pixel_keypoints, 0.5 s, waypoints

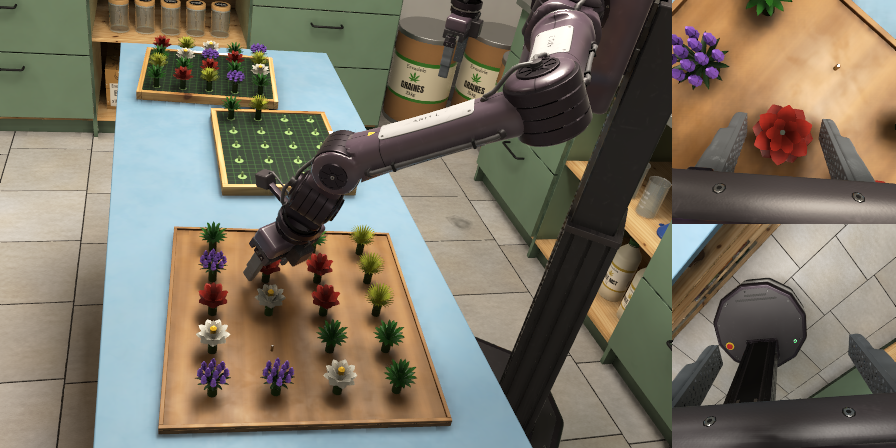R 268 -372 1593, -14 81 57, 42 -48 77, 110. L -117 69 1161, -42 52 74, 70 -33 63, 62. Base. Camera 780, 14 -81 -57

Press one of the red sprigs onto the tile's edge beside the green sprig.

R626185500605273500621249500 L457505500443551492419569508 B500500500
